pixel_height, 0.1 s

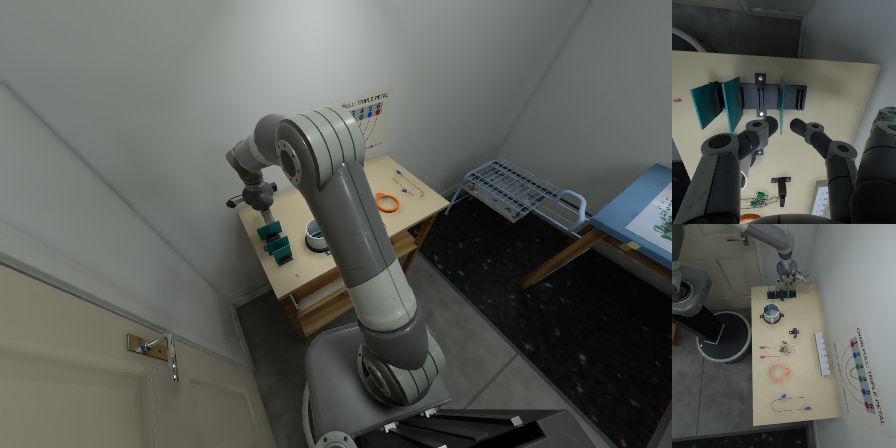R -267 644 565, -6 99 10, -53 -11 84, 15, tips 0 -20 176, 30 122 160, 0 18 178, -30 125 157. Camera 777, 0 77 64, 100 0 0

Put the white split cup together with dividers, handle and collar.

R265218123501500501501t500500500i500504496m500500500r500500500
